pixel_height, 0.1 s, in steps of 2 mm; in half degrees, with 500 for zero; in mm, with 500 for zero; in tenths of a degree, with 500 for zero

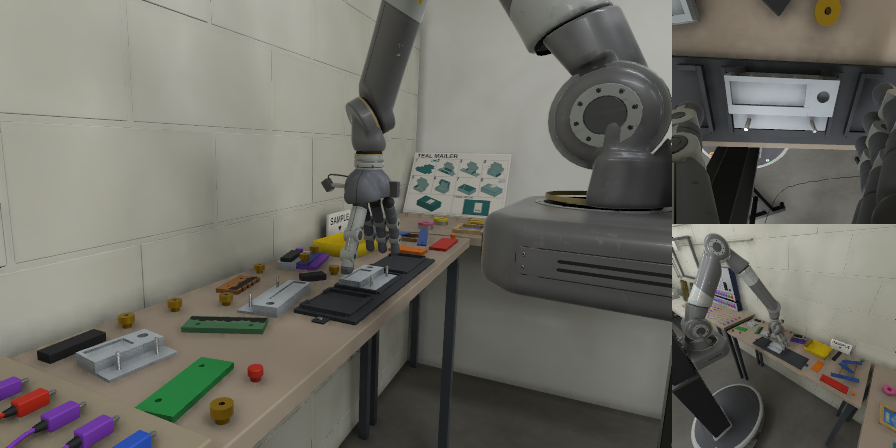R 66 216 917, 0 100 2, 46 -2 89, 152, tips 0 -92 176, 30 91 177, 0 91 178, -30 91 177. Base. Camera 1085, 0 17 99, 100 -1 0

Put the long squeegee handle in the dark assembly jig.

R365249438500500500490t500510500i500489501m500489500r500489501
